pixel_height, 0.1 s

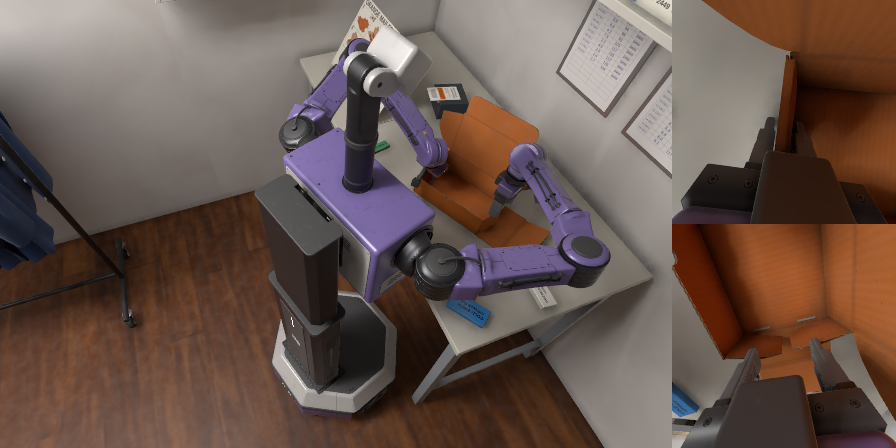R 512 998 761, 1 100 0, 73 -1 68, 69. L 339 1058 952, 23 87 43, 67 18 -72, 26. Base. Camera 1086, 1 82 57, 100 -1 0

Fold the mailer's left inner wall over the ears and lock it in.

R500206081499500500499 L430172016506499504504
